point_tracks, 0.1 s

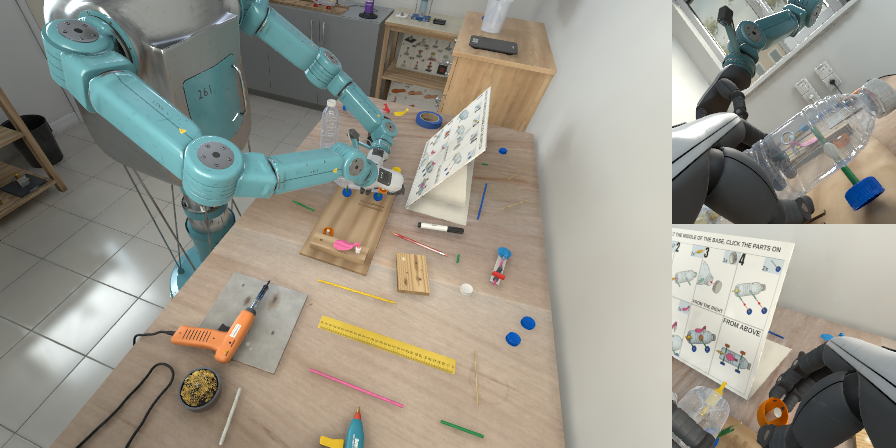R 130 -99 911, 1 15 99, 98 20 -4, 24, tips 15 27 124, 24 66 125, 6 65 126. L 88 -105 1036, -27 95 15, 5 -14 99, 22, tips 20 -28 123, 21 -66 125, 4 -63 124. Base. Camera 1471, 7 -69 -72
0: (389.6, 173.4, 0.793)
1: (375.2, 184.8, 0.912)
2: (391.0, 188.0, 0.910)
3: (0.015, 0.027, 0.124)
4: (0.024, 0.066, 0.125)
5: (0.006, 0.065, 0.126)
10: (374.5, 150.7, 1.018)
11: (363.2, 188.7, 1.057)
12: (363.7, 189.2, 1.016)
13: (0.020, -0.028, 0.123)
14: (0.021, -0.066, 0.125)
15: (0.004, -0.063, 0.124)
base: (0.000, 0.000, 0.000)

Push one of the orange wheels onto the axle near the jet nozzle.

0: (387.7, 174.6, 0.813)
1: (377.0, 184.5, 0.932)
2: (387.2, 186.7, 0.931)
3: (0.016, 0.037, 0.121)
4: (0.023, 0.060, 0.124)
5: (0.006, 0.060, 0.124)
10: (374.6, 150.5, 1.021)
11: (363.3, 188.5, 1.050)
12: (363.6, 188.7, 1.024)
13: (0.022, -0.037, 0.121)
14: (0.021, -0.056, 0.123)
